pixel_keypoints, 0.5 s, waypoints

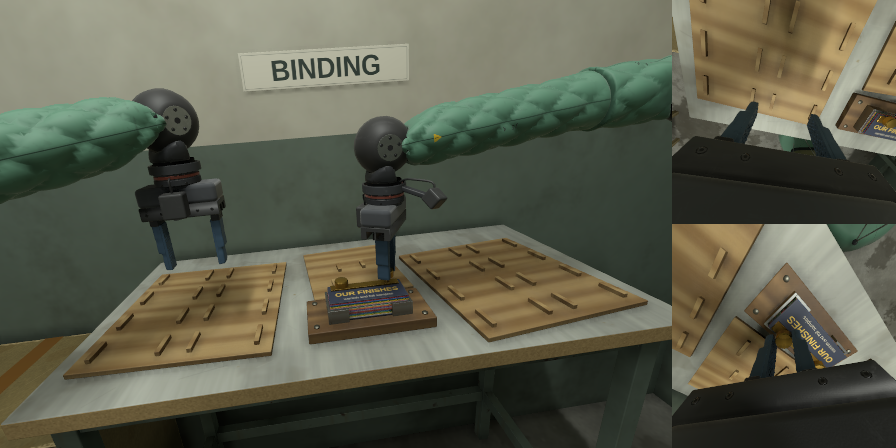R 88 77 552, 8 95 31, -41 31 -86, 23. L -224 55 509, 8 95 31, 99 -11 10, 70. Camera 331, -7 -95 -30

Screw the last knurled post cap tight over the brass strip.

R547473507552565500546579512 L343439500
